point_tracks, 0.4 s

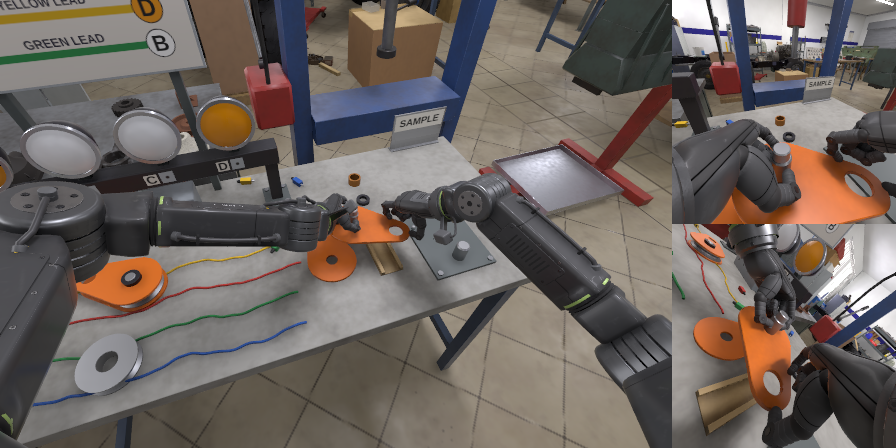R 137 7 678, -11 57 81, -74 -60 32, 29, tips 14 11 90, 13 69 92, 5 37 62, -8 34 56, -18 33 50. L 43 -9 672, 65 38 66, 22 73 -64, 10, tips 15 -25 90, 15 -56 91, 6 -39 52, -8 -35 47, -18 -35 42. Base. Head 0 49. Camera 1459, 0 -66 -75
0: (416.4, 189.5, 0.580)
1: (407.9, 233.2, 0.670)
2: (389.7, 219.6, 0.685)
3: (0.014, 0.011, 0.090)
4: (0.013, 0.069, 0.092)
5: (0.005, 0.037, 0.062)
6: (-0.008, 0.034, 0.056)
7: (-0.018, 0.033, 0.050)
10: (315.9, 194.4, 0.593)
11: (356.8, 224.1, 0.662)
12: (353.1, 214.0, 0.681)
13: (0.015, -0.025, 0.090)
14: (0.015, -0.056, 0.091)
15: (0.006, -0.039, 0.052)
16: (-0.008, -0.035, 0.047)
17: (-0.018, -0.035, 0.042)
base: (0.000, 0.000, 0.000)
head: (0.000, 0.849)

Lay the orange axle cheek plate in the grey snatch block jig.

0: (415.4, 188.1, 0.578)
1: (406.3, 231.8, 0.668)
2: (389.1, 218.8, 0.683)
3: (0.017, 0.012, 0.087)
5: (0.004, 0.037, 0.062)
10: (319.9, 194.5, 0.590)
11: (359.7, 222.8, 0.663)
12: (357.1, 215.9, 0.675)
13: (0.016, -0.036, 0.085)
14: (0.017, -0.043, 0.085)
15: (0.005, -0.038, 0.053)
16: (-0.008, -0.034, 0.047)
base: (0.059, -0.034, -0.209)
